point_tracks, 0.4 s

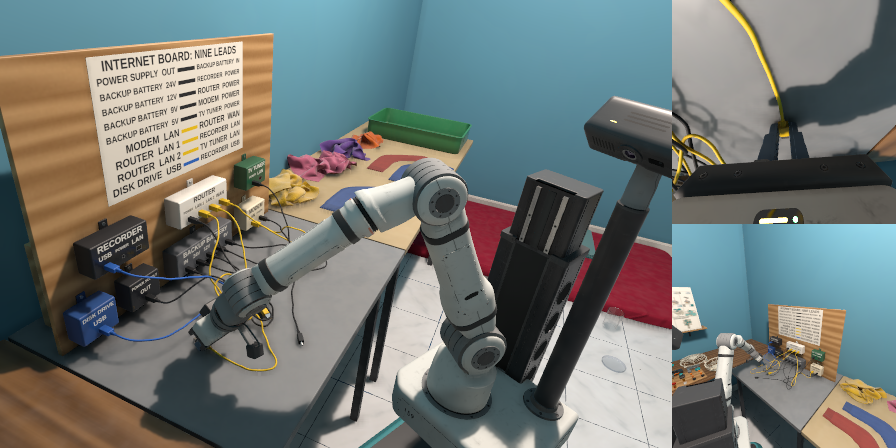R -274 245 938, -52 56 65, -57 33 -75, 14. Base. Camera 1457, 10 -88 -47
0: (224.9, 316.1, 0.860)
1: (210.4, 336.1, 0.951)
2: (197.6, 344.8, 0.925)
base: (0.000, 0.000, 0.000)

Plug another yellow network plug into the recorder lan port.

0: (226.9, 311.4, 0.852)
1: (209.5, 333.7, 0.938)
2: (201.8, 338.8, 0.922)
